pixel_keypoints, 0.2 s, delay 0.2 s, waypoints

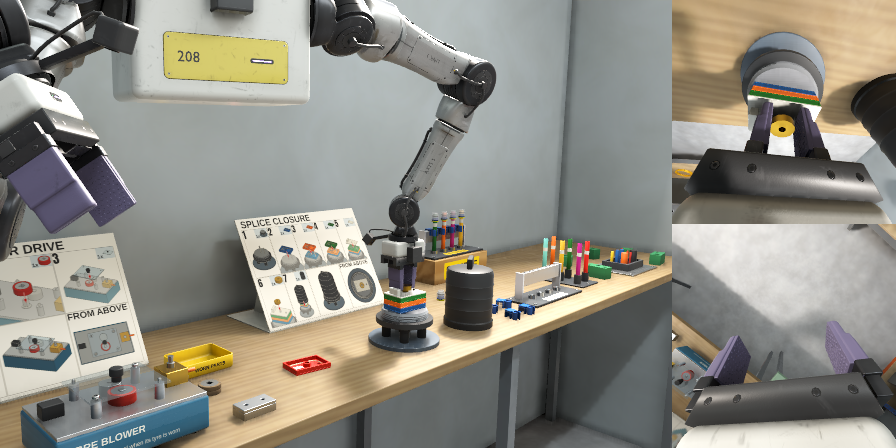R -200 -15 519, 56 83 6, 3 5 -100, 94. L 157 140 1517, -1 99 15, 77 -9 64, 28. Base. Camera 502, 1 -99 -15

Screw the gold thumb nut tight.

R169286500 L569512501576586491559585511 B500500500
